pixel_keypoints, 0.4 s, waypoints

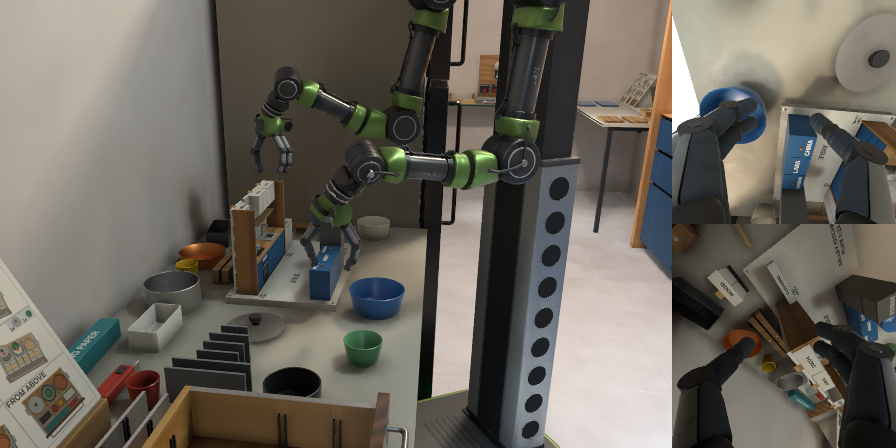R -181 -157 1652, 3 99 13, 81 5 -59, 65, tips 0 -42 145, 12 40 146, -12 40 147. L -10 82 1302, 1 94 33, -99 -5 16, 58, tips 0 38 145, 12 -37 147, -12 -37 147. Base. Camera 640, 0 -95 -32

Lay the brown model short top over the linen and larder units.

R456363567453420582461426564t500500500i500500500m500500500 L501484458482563459521566458t500500500i500500500m500500500 B500500500
